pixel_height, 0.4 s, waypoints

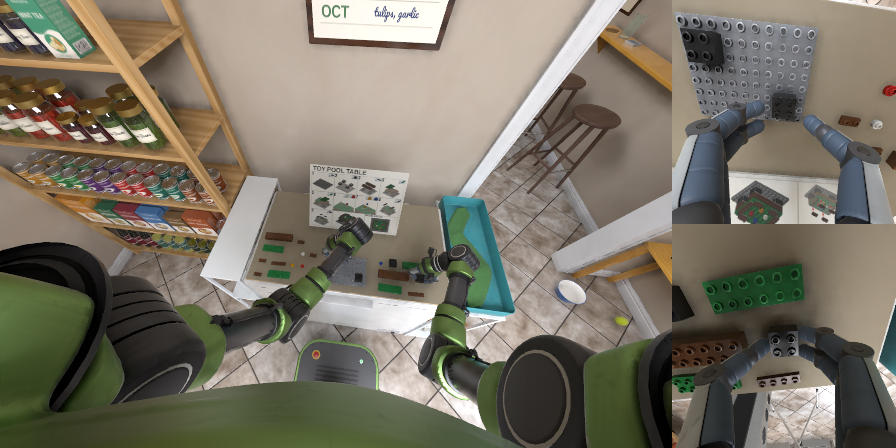R 353 911 317, 0 100 0, 98 0 -17, 29, tips 0 -23 145, 12 23 147, -12 22 147. L 5 871 392, 0 100 0, -99 0 11, 42, tips 0 30 145, 12 -29 146, -12 -29 146. Base. Camera 947, 0 84 54, 100 0 0

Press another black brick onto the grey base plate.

R419277034500500500482t500527488i500478492m500478491 L336255084500500500501t500500500i500499500m500499500 B500500500
